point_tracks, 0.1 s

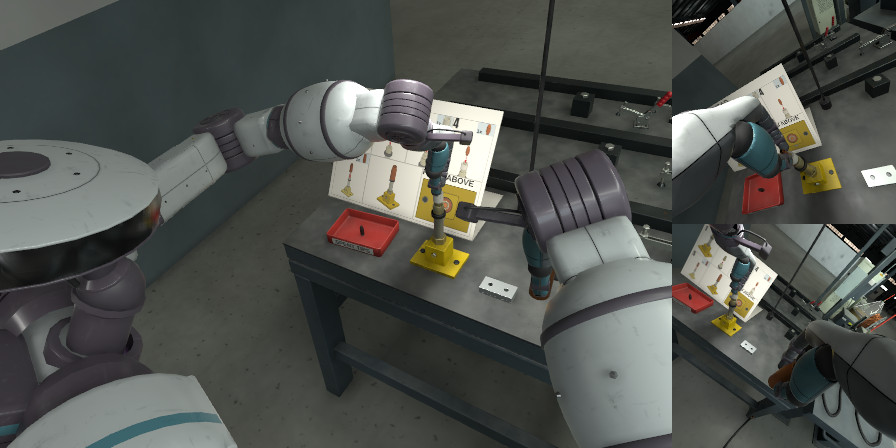R 289 70 710, 15 75 64, 46 -62 63, 20, tips 22 38 153, 30 81 155, 6 75 155. L 205 -82 1031, 14 75 64, -38 64 -67, 0, tips 22 -45 153, 24 -72 155, 8 -54 92. Camera 849, -14 -75 -64
0: (554.4, 206.3, 0.633)
1: (540.4, 283.2, 0.697)
2: (546.1, 263.7, 0.722)
3: (0.022, 0.038, 0.153)
4: (0.030, 0.081, 0.155)
5: (0.006, 0.075, 0.155)
10: (435.9, 130.5, 0.954)
11: (435.5, 185.1, 1.025)
12: (437.9, 179.3, 1.038)
13: (0.022, -0.045, 0.153)
14: (0.024, -0.072, 0.155)
15: (0.008, -0.054, 0.092)

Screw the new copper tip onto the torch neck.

0: (553.7, 205.6, 0.633)
1: (541.1, 278.7, 0.702)
2: (544.6, 266.8, 0.717)
3: (0.024, 0.050, 0.150)
4: (0.029, 0.071, 0.152)
5: (0.006, 0.073, 0.154)
10: (435.0, 129.9, 0.955)
11: (433.0, 184.1, 1.027)
12: (439.2, 179.2, 1.037)
13: (0.024, -0.062, 0.147)
14: (0.027, -0.056, 0.148)
15: (0.008, -0.054, 0.088)
